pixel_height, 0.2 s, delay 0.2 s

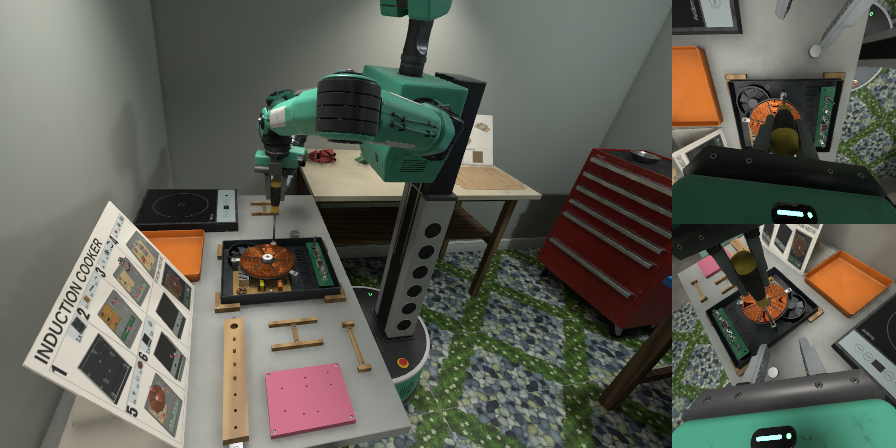R -121 463 1022, -18 71 -68, -97 0 26, 45. L -117 450 896, 0 100 0, 100 0 6, 29. Base. Camera 661, 6 50 86, 99 -12 0

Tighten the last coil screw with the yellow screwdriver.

R279181198 L274195208501611499471 B500500500
